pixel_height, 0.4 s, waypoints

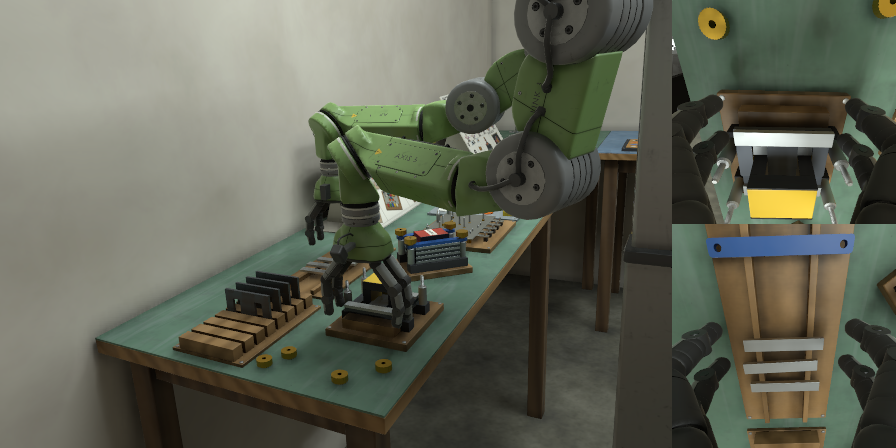R -20 401 1245, 1 100 0, 86 -1 -50, 106, tips 18 -61 146, 18 61 146, -18 60 147, -18 -61 147. L 21 408 889, 0 100 0, -87 0 50, 106, tips 18 61 147, 18 -61 146, -18 -61 147, -18 60 147. Base. Camera 464, -2 28 96, 100 7 0

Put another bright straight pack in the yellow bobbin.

R339246047500500500501t500500500i500500500m500500500r500500500 L364312055500500500501t500500500i500500500m500500500r500500500 B500500500
